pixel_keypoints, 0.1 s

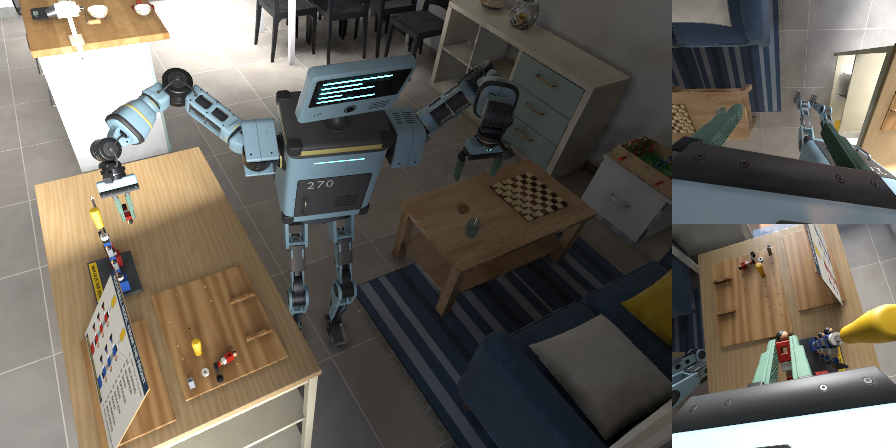R -640 -24 1478, 20 94 27, -87 30 -39, 17. L 422 -152 1452, -8 70 71, -97 12 -23, 110. Base. Camera 1403, 8 -70 -71

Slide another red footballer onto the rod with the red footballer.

R269409508286464506279466511 L649375500618427500656420500
